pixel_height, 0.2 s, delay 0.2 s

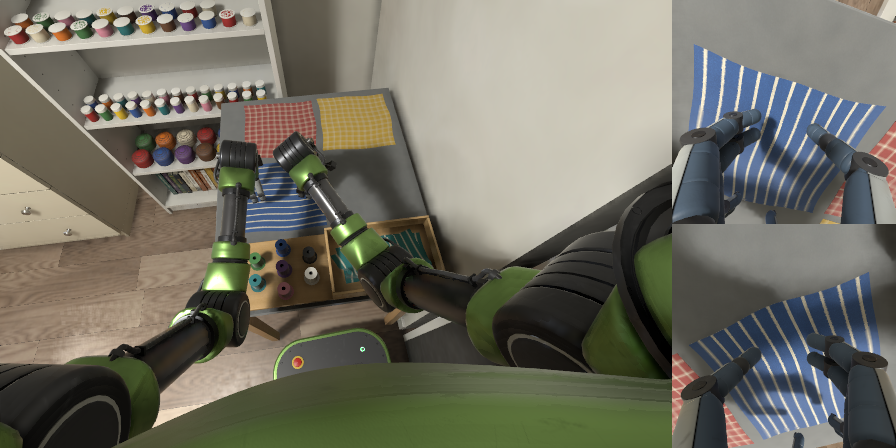R -81 762 507, 0 100 -1, -16 -1 -99, 50, tips 0 -34 146, 12 33 147, -12 33 147. L -238 763 492, 0 100 -2, -32 2 95, 50, tips 0 34 145, 12 -33 147, -12 -33 147. Base. Camera 808, 0 90 44, 100 0 0

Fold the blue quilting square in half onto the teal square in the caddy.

R309188021500500500500t500500500i500500500m500500500 L258192020500500500499t500499500i500500500m500500500 B500500500
